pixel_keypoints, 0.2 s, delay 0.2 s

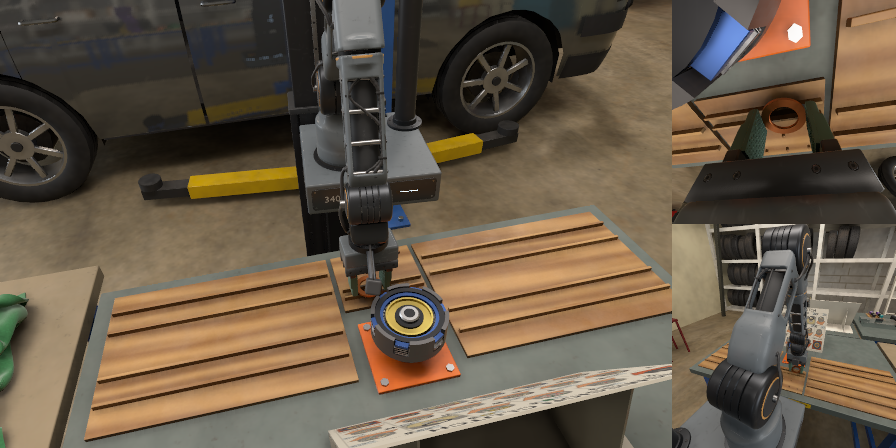R 62 109 859, 5 77 63, -98 17 -13, 50. Base. Camera 673, -5 -77 -64

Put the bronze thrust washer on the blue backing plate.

R533467434551542440517552440 B500500500
